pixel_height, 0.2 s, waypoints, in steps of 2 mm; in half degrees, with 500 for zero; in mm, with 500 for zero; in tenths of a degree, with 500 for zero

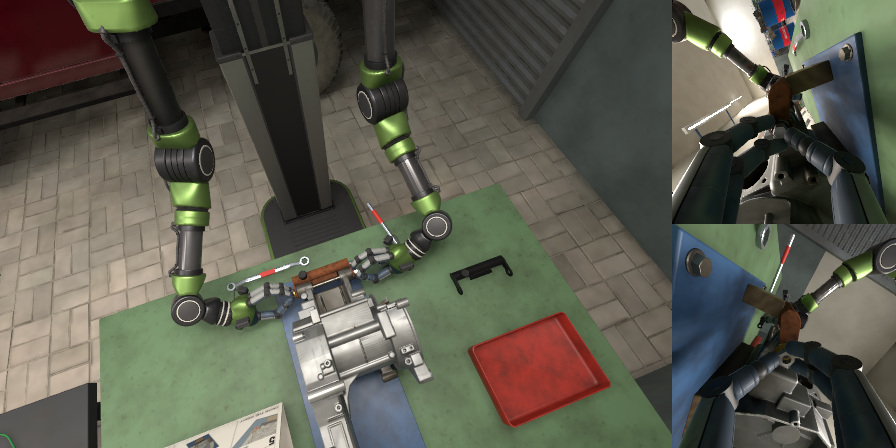R -164 818 198, 95 0 33, -18 -85 50, 7, tips 0 -13 144, 12 10 145, -12 14 146. L 19 817 258, -95 0 -32, 15 89 -42, 2, tips 0 9 142, 12 -18 148, -12 -2 143. Base. Camera 1682, -4 90 44, 100 5 0

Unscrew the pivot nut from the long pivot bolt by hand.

R286295432500500500493t500506498i500497499m500493497 L357271432500500499498t500487493i500519493m500498502 B500500500
